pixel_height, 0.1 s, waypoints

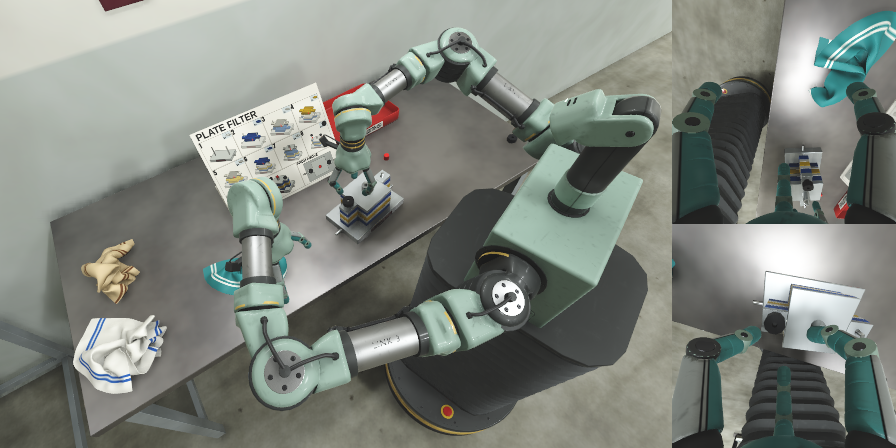R 12 725 630, 0 100 0, 91 0 41, 60, tips 0 -38 147, 33 19 147, -33 19 147. L -164 703 375, 0 100 0, -96 0 29, 142, tips 0 82 147, 71 -41 147, -71 -41 147. Base. Camera 913, -4 82 57, 100 5 0

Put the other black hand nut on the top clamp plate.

R369168205500491500499t500500500i500500500m500500500 L279265209500499500500 B500500500
